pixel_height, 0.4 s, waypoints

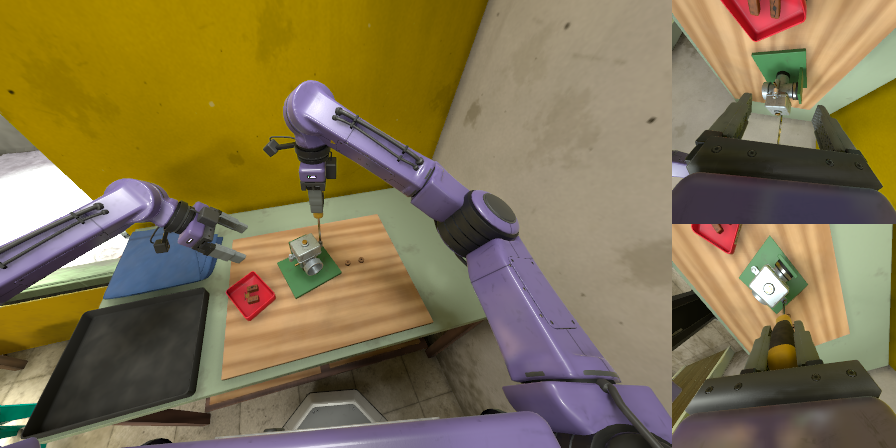R -45 362 401, 0 100 -1, 2 1 100, 30. L -240 443 343, 63 77 13, -21 0 98, 85. Base. Camera 641, 0 74 67, 100 0 0

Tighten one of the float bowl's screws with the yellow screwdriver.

R316203273500511500470 L239241199
